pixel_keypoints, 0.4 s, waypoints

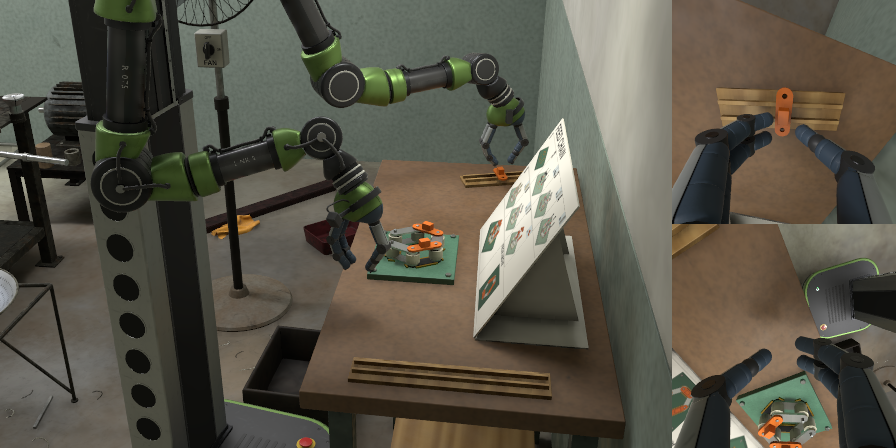R 42 67 1502, 3 90 44, -86 -20 46, 26, tips 0 -22 145, 12 21 146, -12 21 146. L 406 -161 2021, 2 90 43, 100 -4 4, 24, tips 0 21 146, 12 -20 146, -12 -20 146. Base. Camera 820, -3 -90 -44

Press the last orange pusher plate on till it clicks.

R521464500t500500500i500500500m500501500 L667329501675399502654401501t500500500i500500500m500500500
